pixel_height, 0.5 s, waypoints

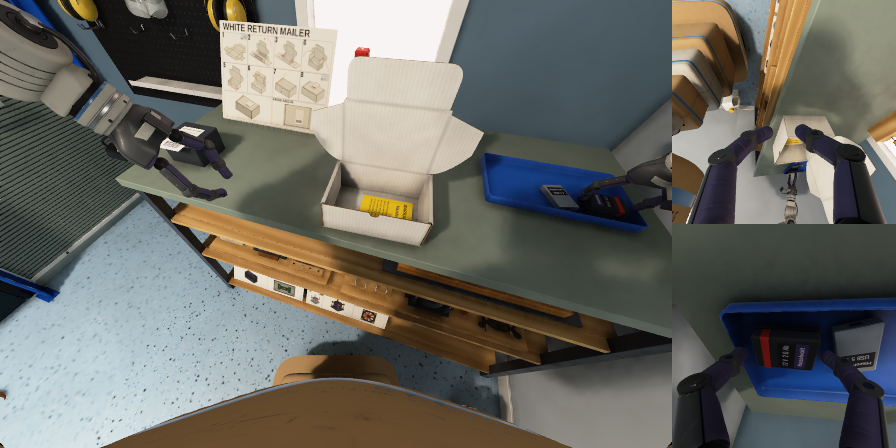R 670 393 380, 22 93 28, -91 8 42, 85, tips 0 -51 146, 0 51 147. L -207 270 309, 51 85 14, -1 -16 99, 25, tips 0 21 146, 0 -20 146. Base. Head 0 52. Camera 435, 0 79 62, 100 0 0

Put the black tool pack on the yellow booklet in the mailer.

R608202034500501500498t500503500i500497500 L220181165500500500501t500500500i500500500 B500500500
